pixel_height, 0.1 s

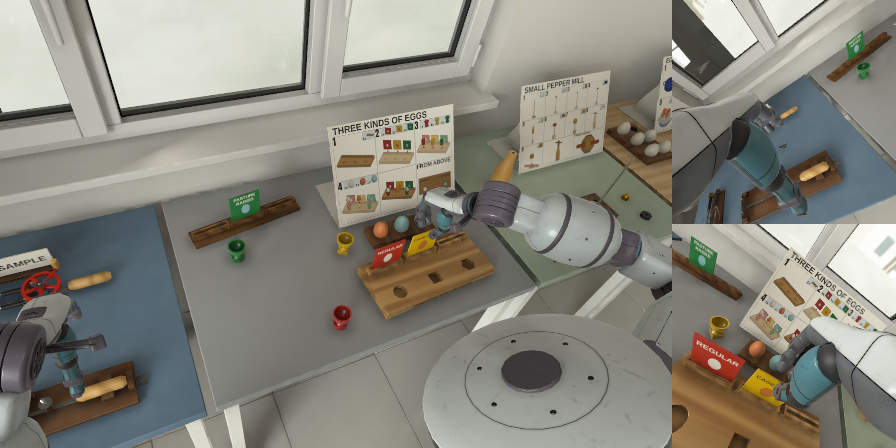R 338 873 781, -3 100 8, -46 -9 88, 21, tips 22 37 154, 30 78 155, 6 79 155. L -371 761 347, 0 100 0, 41 0 -91, 119, tips 21 14 152, 30 -130 154, 6 -130 154. Base. Camera 1022, 8 75 66, 99 -10 0

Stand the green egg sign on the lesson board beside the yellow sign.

R425220166499499499500t500500500i500500500m500500500 L072348261 B500500500
